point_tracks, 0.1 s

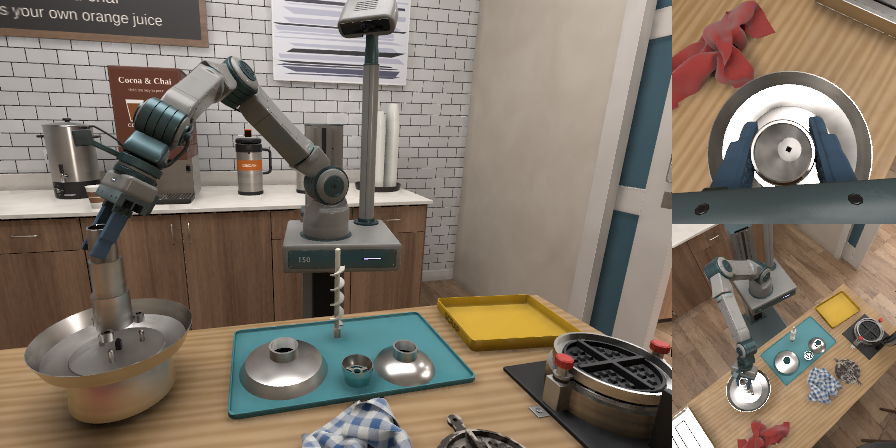R -377 36 569, -39 91 -17, -72 -19 67, 39. Camera 1254, 1 -97 -25
0: (131.9, 178.3, 0.589)
1: (100.4, 250.2, 0.550)
2: (89.9, 241.7, 0.589)

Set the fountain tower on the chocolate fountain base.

0: (133.5, 185.7, 0.592)
1: (101.3, 257.0, 0.556)
2: (92.5, 249.6, 0.588)
